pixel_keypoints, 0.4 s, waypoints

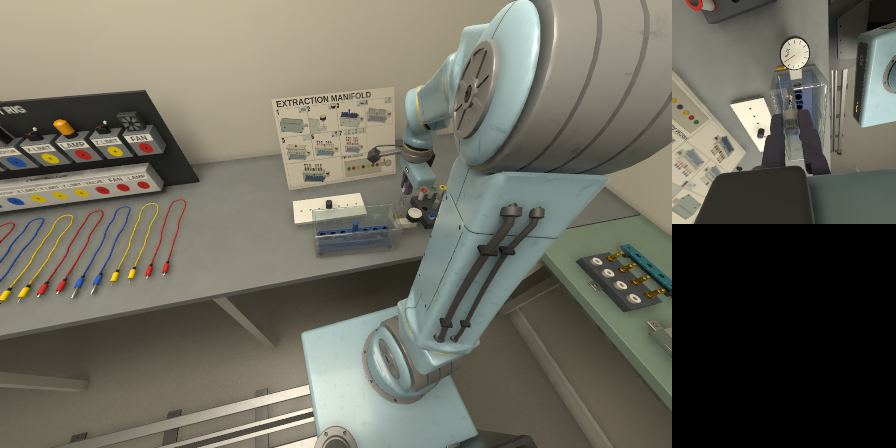R 178 -101 597, 1 62 79, 16 78 -61, 15. Base. Head -15 52. Camera 608, 0 -62 -79

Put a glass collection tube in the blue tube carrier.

R563418564552466549555477559 B500500500
